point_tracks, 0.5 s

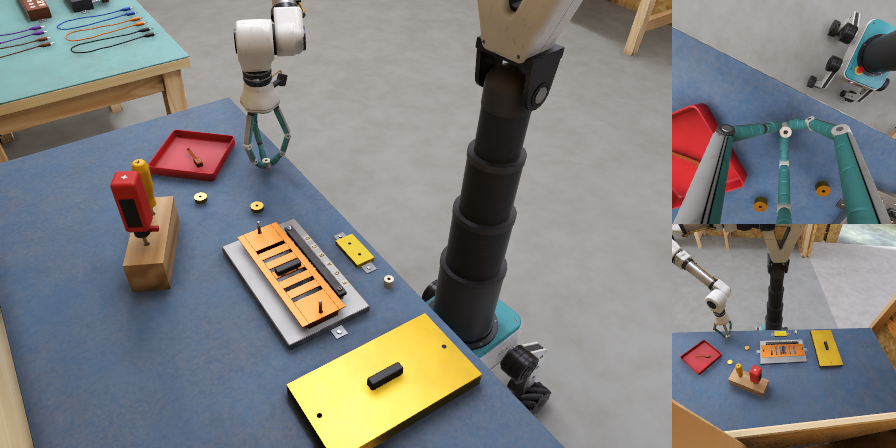R -162 -147 1343, 0 75 67, 47 59 -66, 13, tips 0 -10 199, 12 7 199, -12 8 199. Base. Camera 808, 0 -75 -67
0: (260.4, 114.3, 1.263)
1: (262.2, 155.8, 1.354)
2: (267.6, 163.1, 1.332)
3: (0.000, -0.010, 0.199)
4: (0.012, 0.007, 0.199)
5: (-0.012, 0.008, 0.199)
base: (0.000, 0.000, 0.000)

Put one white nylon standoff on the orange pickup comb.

0: (255.5, 113.2, 1.159)
1: (258.9, 159.8, 1.246)
2: (262.5, 164.6, 1.233)
3: (0.000, -0.005, 0.197)
4: (0.005, 0.004, 0.197)
5: (-0.005, 0.002, 0.197)
